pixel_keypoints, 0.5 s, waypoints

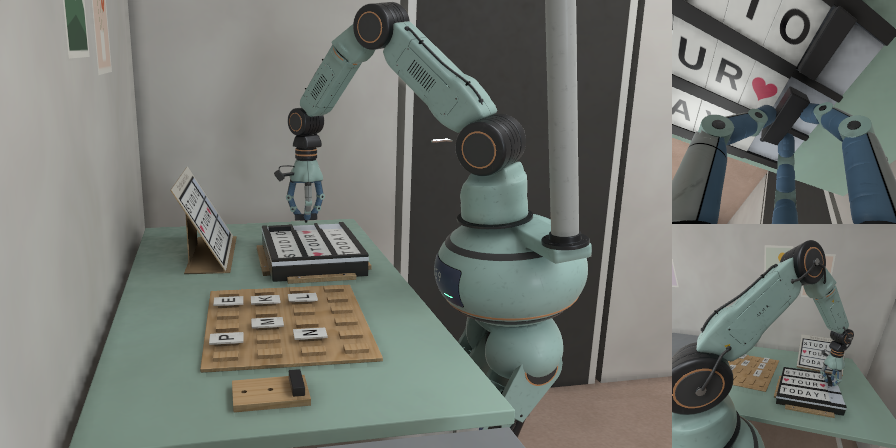R -81 -30 1815, -1 97 25, -17 -25 95, 28, tips 0 -17 147, 19 15 149, -20 14 149. Base. Camera 541, 0 -97 -26

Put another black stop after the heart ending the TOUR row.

R469427504471493508469488500t500510496i497494498m503495499 B500500500
